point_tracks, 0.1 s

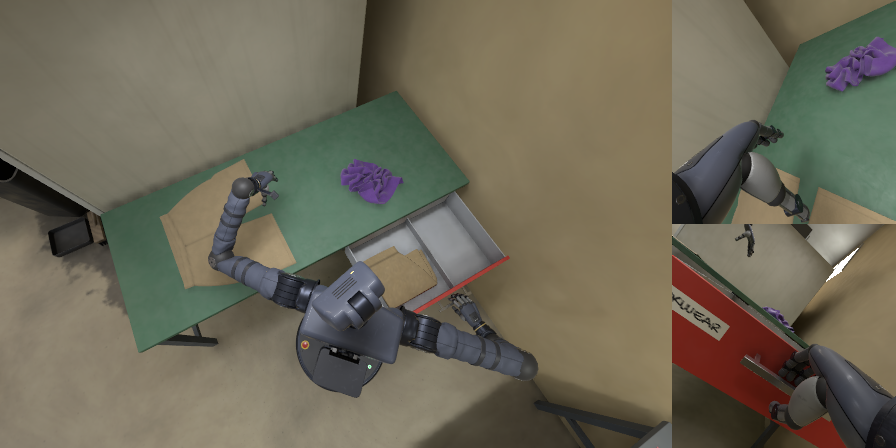R 544 371 1426, -31 -21 93, -37 -87 -32, 39, tips 15 20 124, 21 73 125, 4 75 126, -13 74 121, -27 76 109. L -269 -133 1248, -1 38 92, -30 88 -37, 96, tips 15 12 123, 21 -106 124, 4 -106 125, -13 -107 122, -28 -104 102. Base. Camera 2183, 1 -38 -92
0: (470.5, 315.3, 1.315)
1: (453.4, 307.7, 1.435)
2: (450.3, 297.6, 1.416)
3: (0.015, 0.020, 0.124)
4: (0.021, 0.073, 0.125)
5: (0.004, 0.075, 0.126)
6: (-0.013, 0.074, 0.121)
7: (-0.027, 0.076, 0.109)
10: (262.7, 174.6, 1.137)
11: (263.3, 202.4, 1.227)
12: (274.0, 178.4, 1.269)
13: (0.015, 0.012, 0.123)
14: (0.021, -0.106, 0.124)
15: (0.004, -0.106, 0.125)
16: (-0.013, -0.107, 0.122)
17: (-0.028, -0.104, 0.102)
base: (0.000, 0.000, 0.000)

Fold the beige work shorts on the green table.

0: (475.7, 318.7, 1.287)
1: (458.1, 311.1, 1.409)
2: (454.7, 300.1, 1.388)
3: (0.015, 0.018, 0.124)
4: (0.021, 0.075, 0.125)
5: (0.004, 0.076, 0.126)
6: (-0.013, 0.076, 0.121)
7: (-0.027, 0.079, 0.109)
10: (262.7, 174.6, 1.137)
11: (263.3, 202.4, 1.226)
12: (274.0, 178.4, 1.269)
